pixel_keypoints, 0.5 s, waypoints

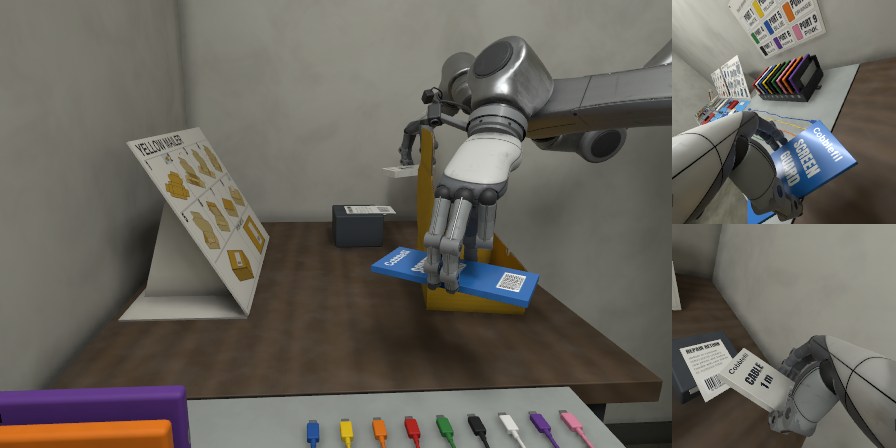R 196 -138 1081, -1 96 26, -48 -24 84, 49, tips 13 16 134, 26 82 136, 7 81 135, -11 47 60. L 135 45 504, -1 97 25, 49 -21 84, 79, tips 11 -4 134, 26 -99 135, 7 -99 135, -11 -46 60. Base. Camera 315, 1 -97 -26

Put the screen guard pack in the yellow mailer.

R583337499587415505573410494t496513498i499494499m500494499r500500500 L696399671703528620664542711t499490500i499506501m500505500r500501501 B500500500
